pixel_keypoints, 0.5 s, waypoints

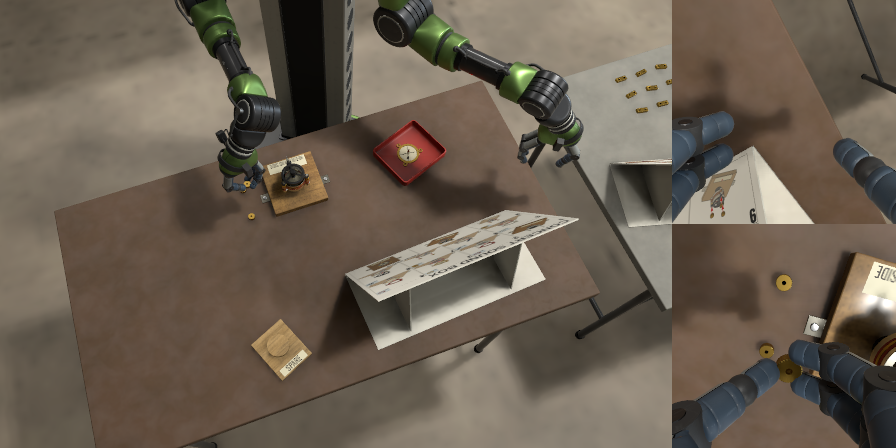R -214 -96 1382, 1 40 92, 77 -58 25, 6, tips 0 -12 145, 12 12 147, -12 11 147. L 486 -154 1367, 1 40 92, 96 24 -11, 64, tips 0 41 145, 12 -40 147, -12 -41 147. Base. Camera 1341, -1 -40 -92

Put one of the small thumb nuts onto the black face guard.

R449383503450425503457418502t500507498i500494498m500494498 L722359500724408500686395500t500500500i500500500m500500500 B500500500
